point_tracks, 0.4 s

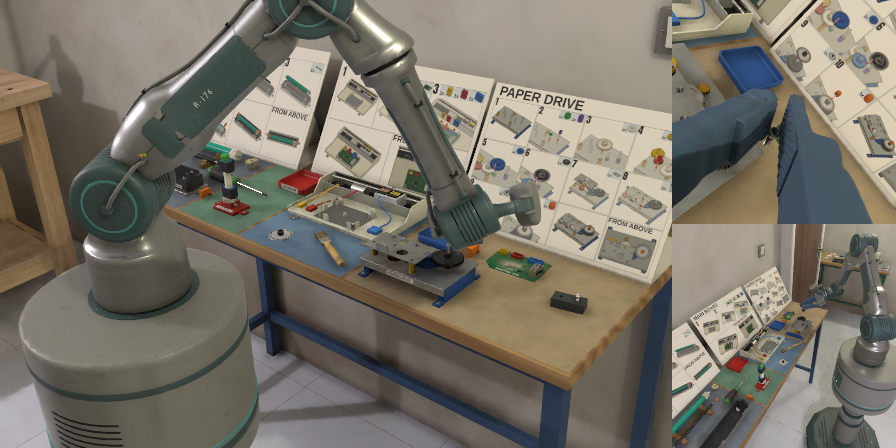R 230 -12 1315, 18 -1 98, 96 -21 -18, 8. Base. Camera 741, -6 -89 -46
0: (466.6, 216.4, 1.197)
1: (459.3, 218.0, 1.318)
2: (475.1, 214.6, 1.313)
base: (0.000, 0.000, 0.000)

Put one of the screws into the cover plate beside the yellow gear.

0: (428.3, 207.6, 1.235)
1: (407.2, 211.2, 1.353)
2: (421.1, 206.2, 1.355)
